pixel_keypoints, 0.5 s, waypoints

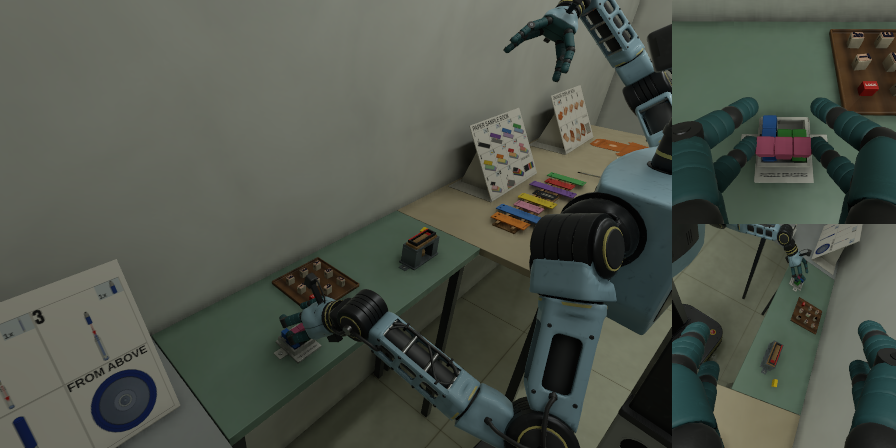R 468 -389 922, -58 81 -13, -82 -57 12, 112, tips 19 -66 131, 19 66 131, -19 66 131, -19 -66 131. L -80 205 845, -57 23 79, 72 -33 61, 40, tips 19 28 131, 19 -28 131, -19 -29 131, -19 29 131. Base. Camera 688, 2 -86 -51

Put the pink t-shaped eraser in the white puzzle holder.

R724194500 L493647510473638511450660507t500500500i500500500m500518496r500483496 B500500500
